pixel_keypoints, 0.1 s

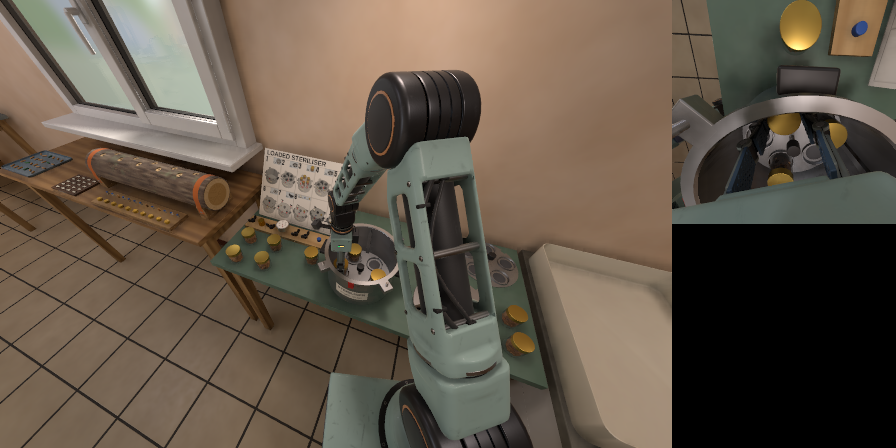R 17 136 783, 0 70 71, 6 -71 70, 50. Base. Camera 725, 0 -70 -71

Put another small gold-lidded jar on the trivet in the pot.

R505523500503572494504542505 B500500500
